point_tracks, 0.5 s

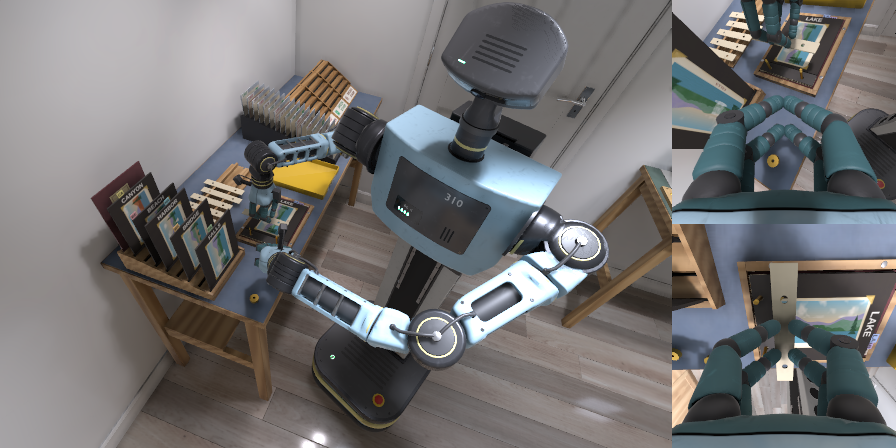R -219 -27 1047, -11 66 74, 32 -68 66, 7, tips 19 -11 130, 19 12 130, -19 12 130, -19 -11 130. L -171 78 896, -33 -10 94, 93 12 34, 0, tips 19 6 130, 19 -8 131, -19 -6 131, -19 7 131. Base. Camera 1667, 11 -67 -73
0: (261.9, 185.3, 0.958)
1: (261.8, 217.2, 1.038)
2: (265.8, 211.5, 1.056)
3: (0.019, -0.011, 0.130)
4: (0.019, 0.012, 0.130)
5: (-0.019, 0.012, 0.130)
6: (-0.019, -0.011, 0.130)
10: (278.1, 262.1, 0.783)
11: (274.1, 252.9, 0.899)
12: (266.5, 252.2, 0.892)
13: (0.019, 0.006, 0.130)
14: (0.019, -0.008, 0.131)
15: (-0.019, -0.006, 0.131)
16: (-0.019, 0.007, 0.131)
base: (0.000, 0.000, 0.000)

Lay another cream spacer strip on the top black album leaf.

0: (263.3, 191.3, 0.962)
1: (263.8, 222.2, 1.043)
2: (266.8, 217.9, 1.056)
3: (0.019, -0.007, 0.128)
4: (0.019, 0.002, 0.126)
5: (-0.019, 0.002, 0.126)
6: (-0.019, -0.001, 0.126)
10: (278.0, 261.9, 0.783)
11: (274.0, 252.7, 0.899)
12: (266.4, 252.1, 0.892)
13: (0.019, 0.004, 0.130)
14: (0.019, -0.004, 0.129)
15: (-0.019, -0.002, 0.129)
16: (-0.019, 0.003, 0.129)
